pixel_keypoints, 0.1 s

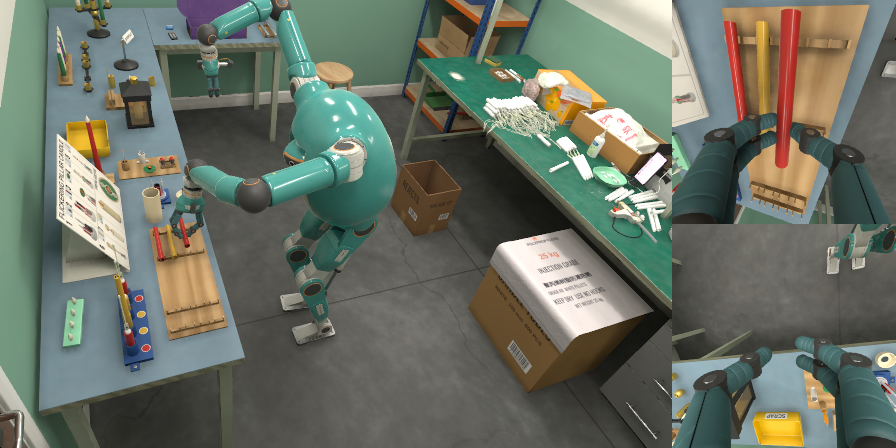R -478 -520 1903, -10 63 77, 25 77 -59, 26, tips 0 -22 145, 12 21 146, -12 21 146. L -500 29 1616, -30 83 47, 86 2 51, 11, tips 0 14 145, 12 -14 146, -12 -14 146. Base. Camera 1260, 14 -72 -67

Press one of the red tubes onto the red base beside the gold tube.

R374260500377294502378306498t500500500i500500500m500500500 L355457487352504486345503489t500485493i500511495m500513495 B500500500
